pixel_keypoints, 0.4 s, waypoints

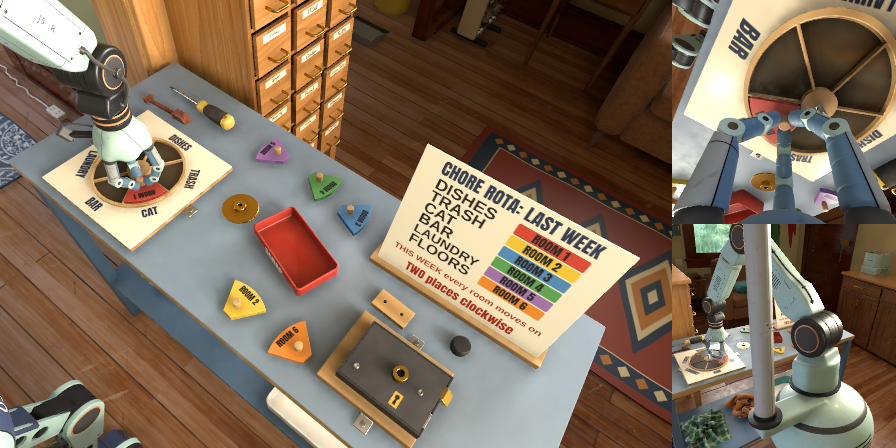R -377 -87 849, -8 57 82, 45 -71 54, 12, tips 0 -13 147, 12 7 146, -12 7 146. Base. Camera 724, 8 -56 -83

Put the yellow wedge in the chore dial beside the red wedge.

R282347447292433447315407460t500488500i510505500m490506500
